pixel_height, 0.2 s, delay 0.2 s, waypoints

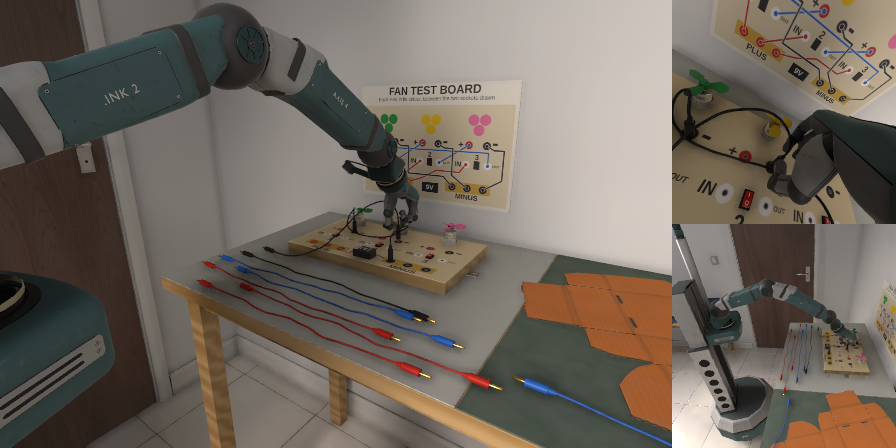R 135 307 895, -9 99 11, 78 0 63, 7, tips 17 31 106, 18 63 107, 6 43 74. Base. Camera 364, -1 31 95, 100 3 0

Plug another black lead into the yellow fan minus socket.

R398228057500500500493t500503500i501491500m500500500 B500500500
